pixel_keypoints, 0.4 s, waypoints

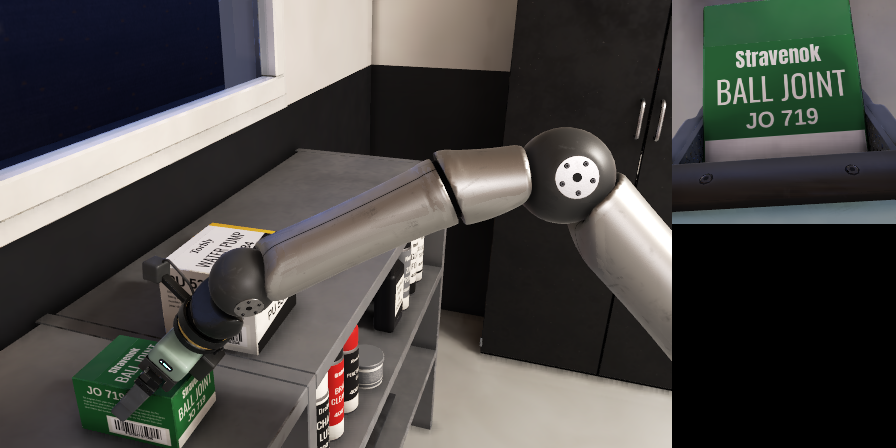R -241 204 784, -62 62 47, 29 -38 88, 99. Camera 877, 0 -92 -39

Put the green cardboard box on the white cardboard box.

R358619481283740485334662481
